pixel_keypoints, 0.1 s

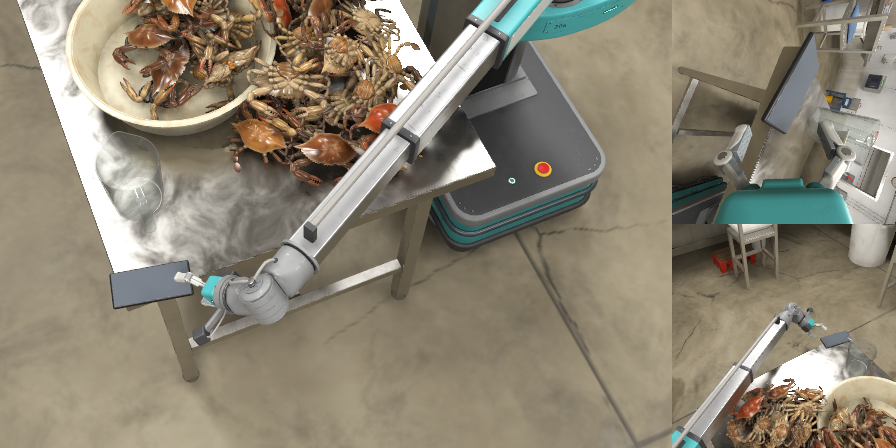R -271 121 1753, -75 -5 66, -52 -58 -63, 70. Camera 1662, 3 -45 -89

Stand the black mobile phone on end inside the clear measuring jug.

R397603500369614501340574502
